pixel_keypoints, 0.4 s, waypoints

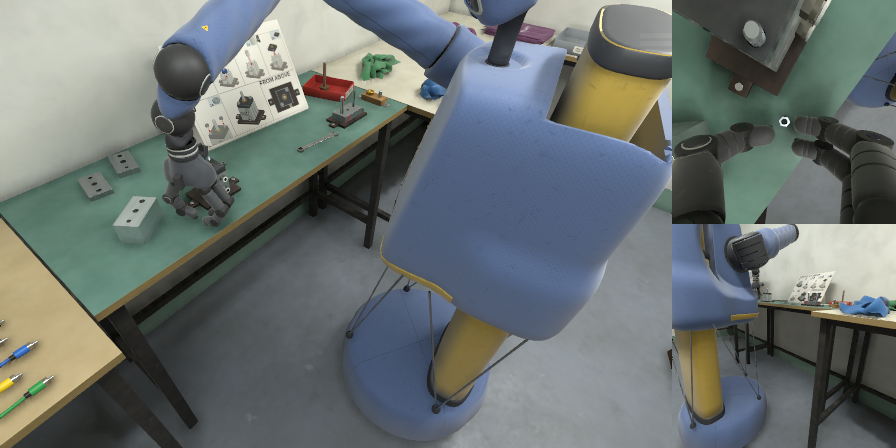R -319 -15 869, -5 72 69, 98 18 -12, 20, tips 0 -22 158, 15 20 160, -15 20 160. Base. Camera 1420, 4 -72 -69

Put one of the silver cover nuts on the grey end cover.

R357439517362495515374499516t500500500i500501500m500499500
